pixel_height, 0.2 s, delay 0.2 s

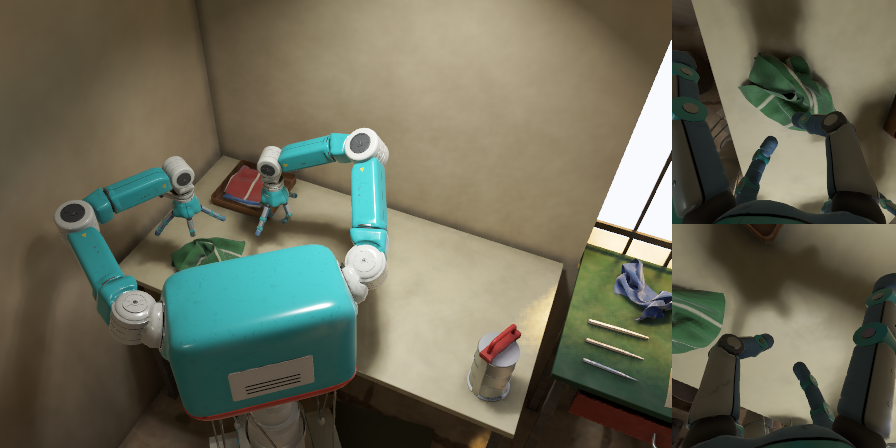R -178 1332 1357, 1 100 0, 85 -1 -53, 34, tips 0 -24 123, 96 0 109, 0 23 123, -96 0 109. L -423 1312 1288, 0 100 0, -31 0 95, 26, tips 0 20 123, 95 0 109, 0 -19 123, -95 0 110. Base. Camera 1460, 0 71 71, 100 0 0

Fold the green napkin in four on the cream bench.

R261216118500468500499t500500500i500500500m500500500r500500500 L185239125500485500504t500501501i501500499m500497501r497500497 B500500500
